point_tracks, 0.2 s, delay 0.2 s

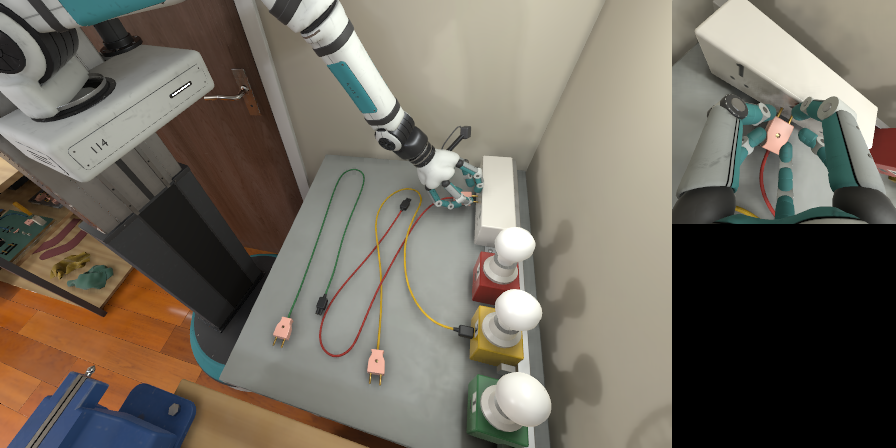R 325 -78 749, 78 51 36, -44 86 -26, 42, tips 0 -29 145, 27 -9 145, 16 21 144, -16 27 145, -29 -12 145. Camera 633, -15 -61 -78
0: (433.0, 164.1, 0.706)
1: (468.9, 181.8, 0.757)
2: (460.7, 202.3, 0.741)
3: (0.000, -0.029, 0.145)
4: (0.027, -0.009, 0.145)
5: (0.016, 0.021, 0.144)
6: (-0.016, 0.027, 0.145)
7: (-0.029, -0.012, 0.145)

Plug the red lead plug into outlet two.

0: (434.2, 164.0, 0.705)
1: (470.0, 181.9, 0.756)
2: (462.0, 201.9, 0.740)
6: (-0.017, 0.023, 0.144)
7: (-0.026, -0.009, 0.144)
